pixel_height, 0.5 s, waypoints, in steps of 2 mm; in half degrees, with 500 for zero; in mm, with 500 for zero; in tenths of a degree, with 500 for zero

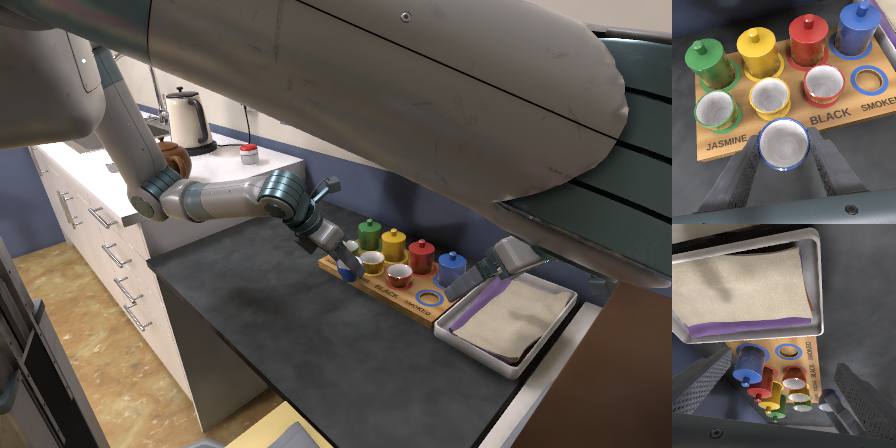R 243 418 574, -25 80 54, -91 0 -42, 128. L 9 477 739, 45 82 35, 61 0 -79, 58. Base. Camera 1331, -2 45 89, 100 4 0

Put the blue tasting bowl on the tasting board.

R482281456 L396284427500507500497 B500500500
